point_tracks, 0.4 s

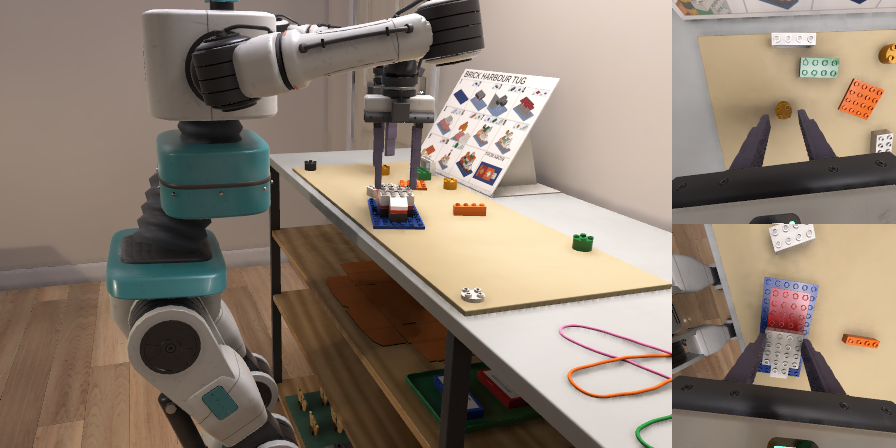R 116 -82 1193, -1 96 29, 100 1 1, 56. L 123 -191 1555, -1 96 29, 41 27 -87, 45. Base. Camera 1204, 1 -96 -29
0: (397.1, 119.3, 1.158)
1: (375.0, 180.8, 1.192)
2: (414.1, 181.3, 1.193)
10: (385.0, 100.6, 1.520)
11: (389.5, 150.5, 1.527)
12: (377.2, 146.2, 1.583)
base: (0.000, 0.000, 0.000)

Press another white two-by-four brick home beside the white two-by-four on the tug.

0: (397.2, 124.7, 1.161)
1: (377.7, 185.9, 1.195)
2: (411.1, 186.4, 1.196)
10: (385.1, 105.1, 1.524)
11: (389.6, 154.9, 1.530)
12: (377.2, 150.5, 1.587)
